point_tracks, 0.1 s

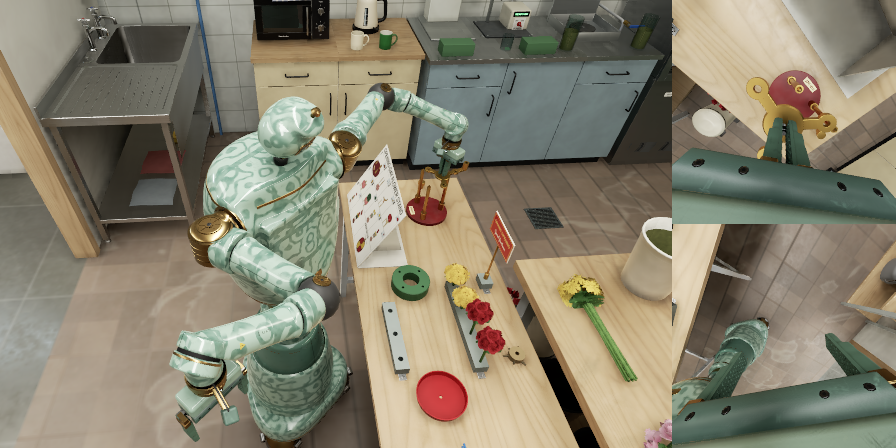R -225 358 882, -2 72 70, -64 53 -56, 110. L 411 -200 1756, -6 72 69, -64 -56 52, 7. Base. Camera 2118, 2 -72 -70
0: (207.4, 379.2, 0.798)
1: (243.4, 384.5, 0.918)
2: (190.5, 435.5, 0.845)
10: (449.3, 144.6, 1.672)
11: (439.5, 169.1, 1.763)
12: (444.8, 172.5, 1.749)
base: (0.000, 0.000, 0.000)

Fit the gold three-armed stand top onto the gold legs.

0: (207.3, 379.3, 0.798)
1: (243.3, 384.6, 0.918)
2: (190.4, 435.6, 0.845)
10: (446.1, 141.7, 1.685)
11: (437.2, 166.4, 1.774)
12: (440.6, 169.2, 1.762)
